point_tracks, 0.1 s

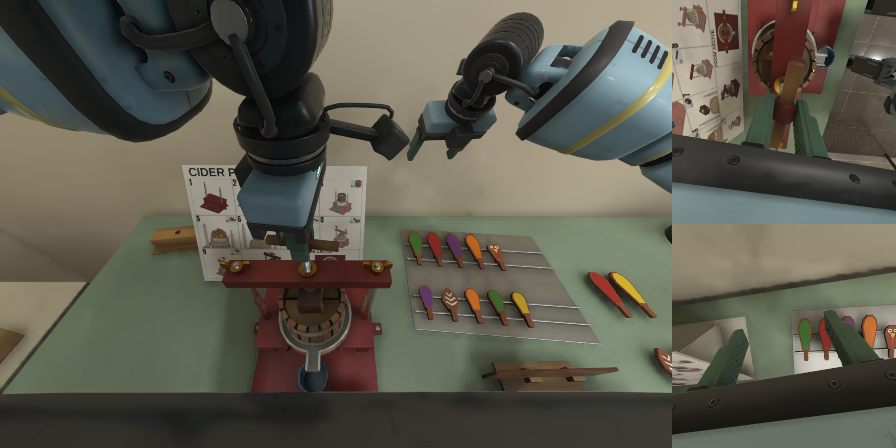R 210 -155 491, -3 30 95, 100 -5 5, 80. L -41 23 277, -1 67 74, -12 74 -67, 21. Base. Head 0 48. Camera 552, 0 -67 -74
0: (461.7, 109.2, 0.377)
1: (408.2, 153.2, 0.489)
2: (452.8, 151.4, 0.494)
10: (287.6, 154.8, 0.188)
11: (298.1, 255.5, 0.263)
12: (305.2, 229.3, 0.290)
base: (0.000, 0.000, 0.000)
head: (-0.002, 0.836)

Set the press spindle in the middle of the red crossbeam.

10: (288.6, 160.7, 0.192)
11: (300.6, 251.1, 0.274)
12: (304.0, 238.3, 0.288)
